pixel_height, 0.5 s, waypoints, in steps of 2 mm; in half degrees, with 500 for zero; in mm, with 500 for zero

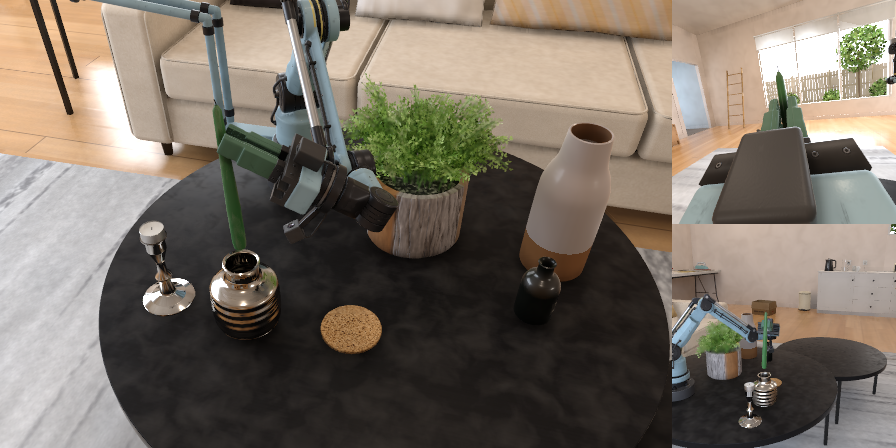R -135 391 643, -88 -46 7, 10 -4 99, 13. Camera 1159, 0 63 77, 100 0 0

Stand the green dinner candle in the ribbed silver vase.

R238191341495505502487
